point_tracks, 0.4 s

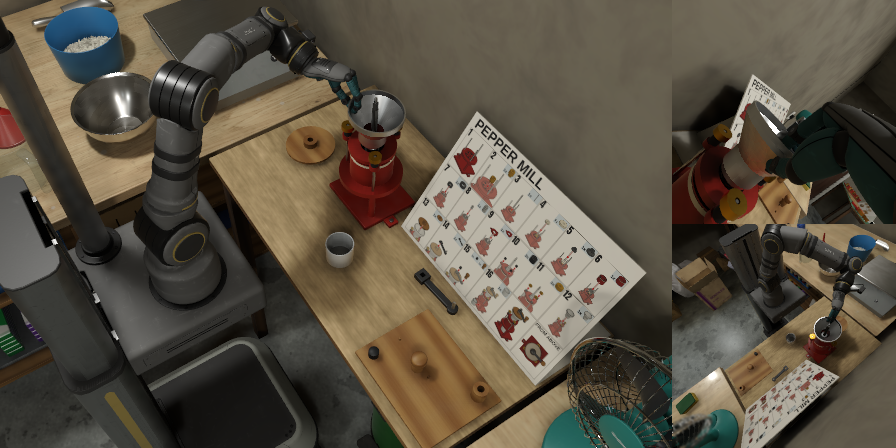R 34 -227 1305, 42 74 53, 73 7 -68, 0, tips 13 33 104, 17 42 105, 4 44 105. Base. Camera 1183, 0 -58 -81
0: (326.3, 49.9, 1.242)
1: (349.0, 104.9, 1.312)
2: (356.8, 104.4, 1.298)
3: (0.013, 0.033, 0.104)
4: (0.017, 0.042, 0.105)
5: (0.004, 0.044, 0.105)
base: (0.000, 0.000, 0.000)

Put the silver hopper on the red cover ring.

0: (325.9, 52.7, 1.244)
1: (348.7, 107.5, 1.314)
2: (356.5, 107.0, 1.300)
3: (0.017, 0.054, 0.095)
4: (0.016, 0.030, 0.100)
5: (0.004, 0.038, 0.102)
